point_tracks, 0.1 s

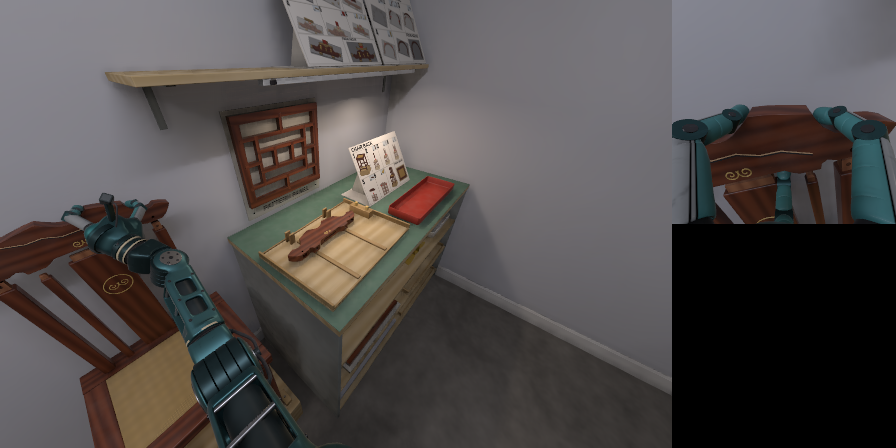R -556 -18 561, -71 -41 57, 51 25 82, 86, tips 0 -54 152, 41 24 152, -46 27 152. Base. Head 67 36. Camera 607, 0 -81 -59
0: (117.2, 237.3, 0.493)
1: (77.9, 209.1, 0.518)
2: (135.4, 221.3, 0.605)
3: (0.000, -0.054, 0.152)
4: (0.041, 0.024, 0.152)
5: (-0.046, 0.027, 0.152)
base: (0.000, 0.000, 0.000)
head: (1.168, 0.628)

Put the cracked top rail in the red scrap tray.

0: (114.9, 231.9, 0.476)
1: (81.0, 204.6, 0.510)
2: (131.6, 217.4, 0.584)
3: (0.000, -0.030, 0.148)
4: (0.005, 0.009, 0.139)
5: (-0.008, 0.011, 0.141)
head: (1.166, 0.628)
